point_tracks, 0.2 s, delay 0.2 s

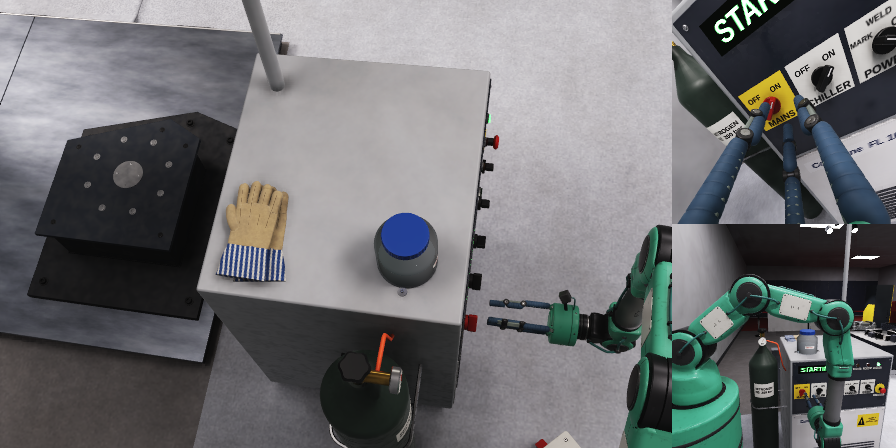R 392 227 1958, -98 -11 17, 14 -97 20, 44. Camera 2698, -11 -41 -91
0: (542.4, 320.9, 1.938)
1: (491.5, 327.3, 1.952)
2: (494.2, 301.7, 1.965)

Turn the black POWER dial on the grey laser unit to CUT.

0: (549.0, 287.3, 1.967)
1: (498.9, 293.8, 1.978)
2: (501.3, 269.3, 1.997)
